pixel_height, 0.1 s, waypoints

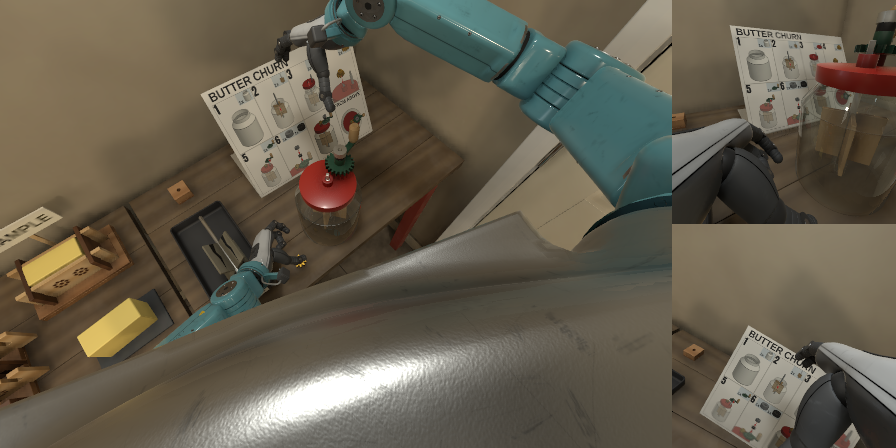R -62 387 459, -21 96 -17, -59 1 81, 96, tips 16 -37 106, 21 129 107, 4 131 108. L -103 659 250, 59 73 34, 47 3 -88, 44, tips 15 -3 124, 16 -81 115, 6 -43 74. Base. Camera 735, 0 91 41, 100 0 0

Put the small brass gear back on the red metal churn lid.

R302087348500499500500t500500500i500500500m500499499 L291245066497522505489t500488483i500503492m501500500 B500500500
